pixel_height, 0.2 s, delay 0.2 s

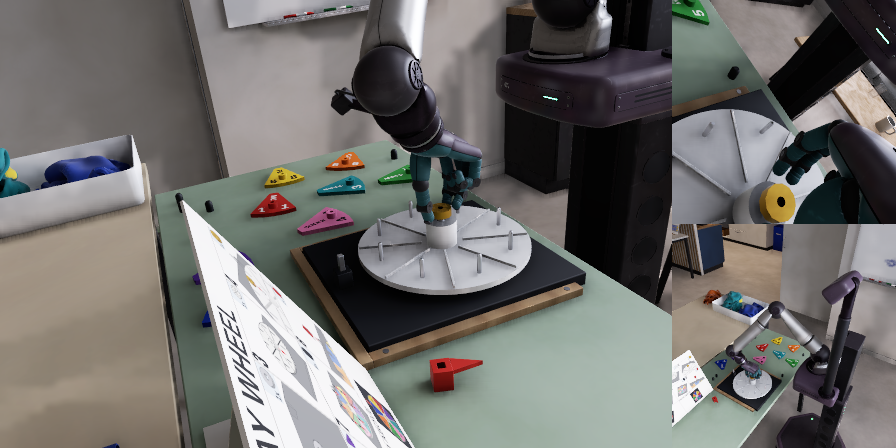R 108 349 714, 0 100 -1, 69 1 72, 42, tips 15 18 124, 23 75 125, 6 75 125, -10 41 66, -21 39 60. Base. Camera 448, -6 45 89, 99 12 0

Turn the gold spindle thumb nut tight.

R440205100501418500489t500502500i500491500m500491500r500500500l500500500 B500500500
